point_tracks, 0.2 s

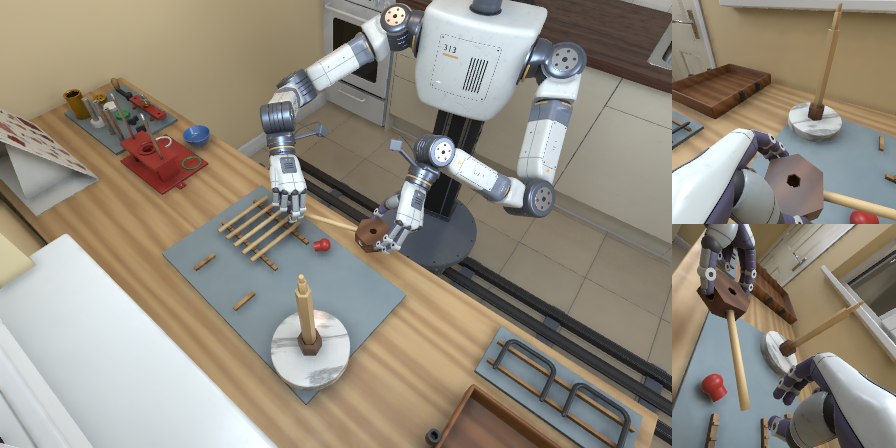R -105 -27 927, -13 82 57, 37 57 -74, 19, tips 15 30 125, 24 63 126, 7 64 125, -10 41 66, -21 39 60. L 96 19 900, -61 53 58, -10 -78 61, 68, tips 15 -5 124, 23 -88 125, 6 -88 125, -10 -42 56, -22 -42 51. Base. Camera 850, 0 -62 -78
0: (294.7, 166.8, 0.859)
1: (288.9, 207.4, 0.942)
2: (293.6, 216.2, 0.913)
3: (0.015, 0.030, 0.125)
4: (0.024, 0.063, 0.126)
5: (0.007, 0.064, 0.125)
6: (-0.010, 0.041, 0.066)
7: (-0.021, 0.039, 0.060)
10: (414.3, 201.8, 0.831)
11: (373.4, 216.3, 0.928)
12: (379.7, 246.6, 0.873)
13: (0.015, -0.005, 0.124)
14: (0.023, -0.088, 0.125)
15: (0.006, -0.088, 0.125)
16: (-0.010, -0.042, 0.056)
17: (-0.022, -0.042, 0.051)
base: (0.000, 0.000, 0.000)

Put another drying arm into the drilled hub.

0: (283.1, 171.6, 0.863)
1: (279.8, 209.8, 0.951)
2: (286.5, 218.9, 0.925)
4: (0.024, 0.064, 0.126)
5: (0.006, 0.064, 0.125)
6: (-0.010, 0.040, 0.067)
10: (414.4, 201.8, 0.830)
11: (373.9, 218.7, 0.923)
12: (379.2, 243.8, 0.878)
13: (0.016, -0.032, 0.122)
14: (0.023, -0.073, 0.124)
15: (0.006, -0.075, 0.123)
16: (-0.010, -0.042, 0.057)
